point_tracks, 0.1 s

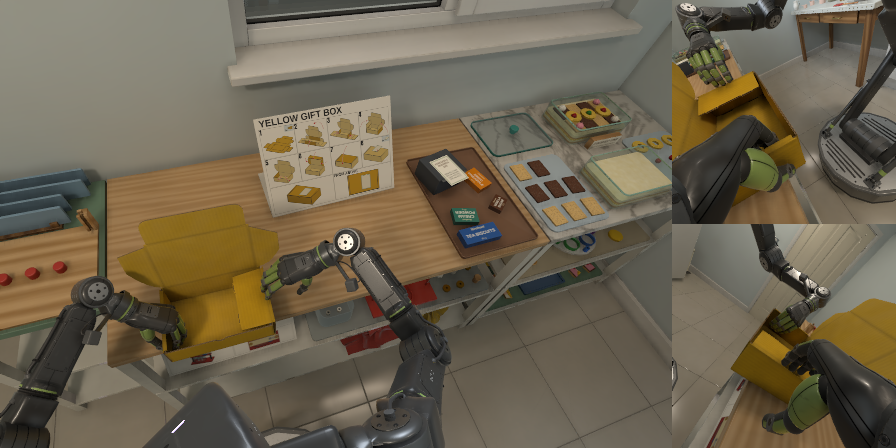R -131 174 976, -40 62 68, -87 0 -50, 73, tips 15 3 124, 21 91 125, 4 90 126, -13 91 122, -28 93 108. L -398 296 921, 3 81 59, -98 14 -13, 3, tips 15 -38 124, 17 -56 126, 4 -55 125, -12 -53 121, -27 -53 110. Base. Camera 980, 7 -57 -82
0: (299.0, 265.7, 0.895)
1: (300.0, 289.8, 0.999)
2: (265.9, 292.9, 0.953)
3: (0.015, 0.003, 0.124)
4: (0.021, 0.091, 0.125)
5: (0.004, 0.090, 0.126)
6: (-0.013, 0.091, 0.122)
7: (-0.028, 0.093, 0.108)
10: (153.4, 312.9, 0.851)
11: (164.0, 347.3, 0.920)
12: (174.1, 345.6, 0.923)
13: (0.015, -0.038, 0.124)
14: (0.017, -0.056, 0.126)
15: (0.004, -0.055, 0.125)
16: (-0.012, -0.053, 0.121)
17: (-0.027, -0.053, 0.110)
base: (0.000, 0.000, 0.000)

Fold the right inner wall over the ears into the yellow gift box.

0: (297.9, 264.3, 0.902)
1: (299.1, 288.4, 1.006)
2: (266.1, 291.1, 0.962)
3: (0.016, 0.003, 0.125)
4: (0.021, 0.090, 0.126)
5: (0.001, 0.086, 0.126)
7: (-0.028, 0.092, 0.108)
10: (154.1, 306.8, 0.861)
11: (164.8, 343.8, 0.924)
12: (173.4, 342.3, 0.927)
13: (0.018, -0.068, 0.110)
14: (0.020, -0.039, 0.118)
15: (0.004, -0.048, 0.121)
16: (-0.012, -0.050, 0.120)
